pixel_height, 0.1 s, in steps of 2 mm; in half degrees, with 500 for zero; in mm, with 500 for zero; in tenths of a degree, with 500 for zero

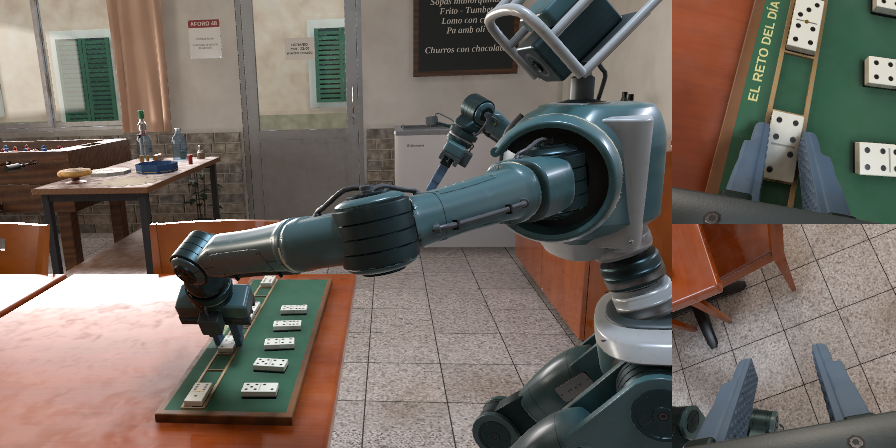R 230 241 1373, -48 87 12, 24 0 97, 44. L -193 403 881, 4 84 54, 100 1 -9, 24. Base. Camera 1187, -1 23 97, 100 3 0

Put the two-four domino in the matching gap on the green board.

R432185473 L228338391500500500490
